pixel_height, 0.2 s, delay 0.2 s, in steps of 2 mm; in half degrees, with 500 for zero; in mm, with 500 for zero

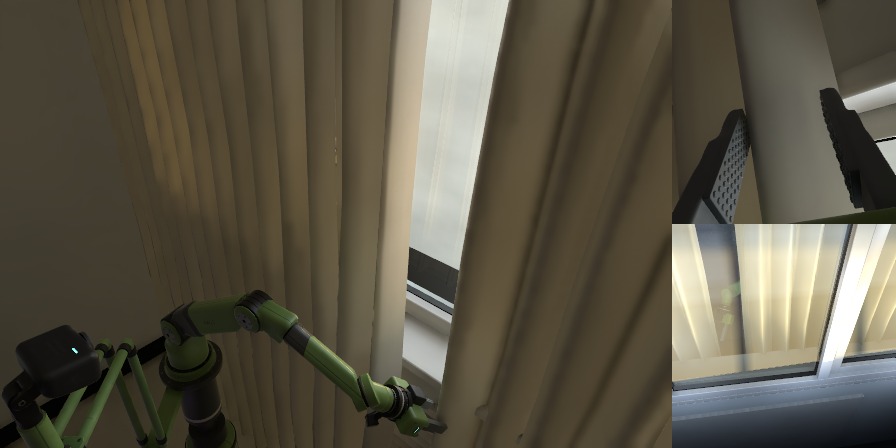R 220 863 592, 71 66 24, -31 0 95, 51. Camera 1892, 0 52 85, 100 0 0

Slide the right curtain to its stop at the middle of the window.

R424409515498491503488
